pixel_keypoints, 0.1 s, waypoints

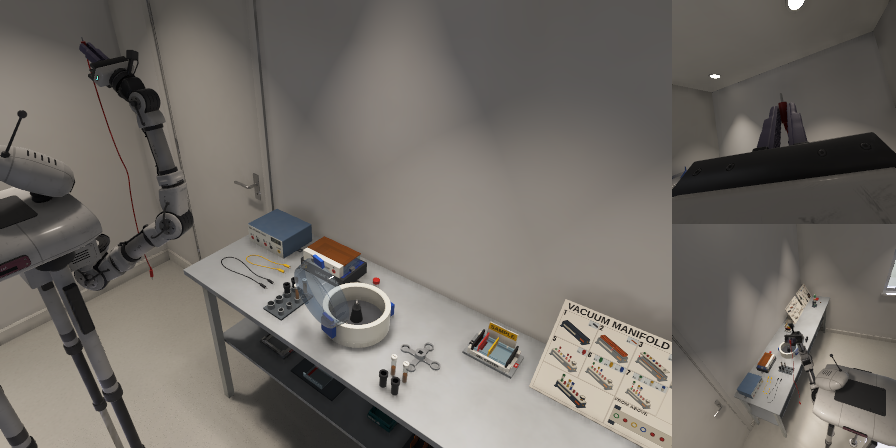R -703 -496 1257, -74 -68 2, 45 -47 76, 11. Base. Camera 1177, -1 -85 -52

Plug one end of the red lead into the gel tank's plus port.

R283280500249238503255236497 B500500500
